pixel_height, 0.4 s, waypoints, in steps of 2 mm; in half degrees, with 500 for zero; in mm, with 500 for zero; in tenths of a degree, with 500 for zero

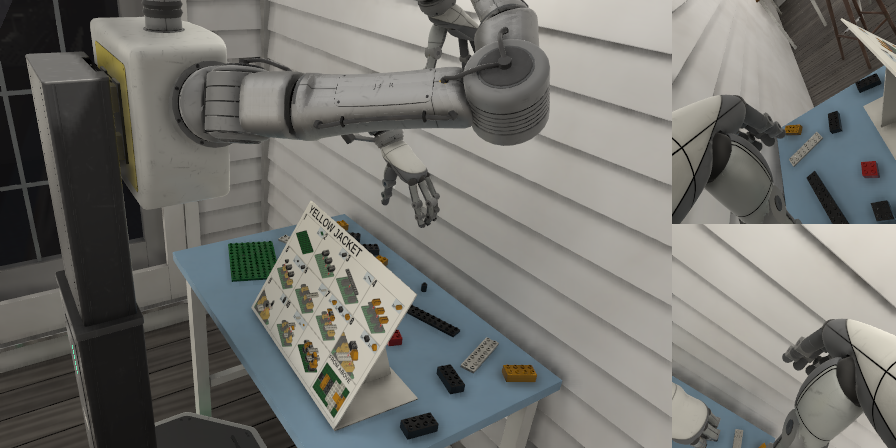R 223 244 1082, 0 100 0, 85 0 52, 104, tips 9 -10 133, 25 112 135, 7 113 135, -11 113 131. L 178 544 1137, 7 100 4, -67 1 75, 104, tips 9 10 133, 25 -112 135, 6 -113 135, -11 -113 131. Base. Camera 1572, 3 46 89, 100 -6 0

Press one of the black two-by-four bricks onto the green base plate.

R447080664500500500500 L424273470501533497500 B500500500
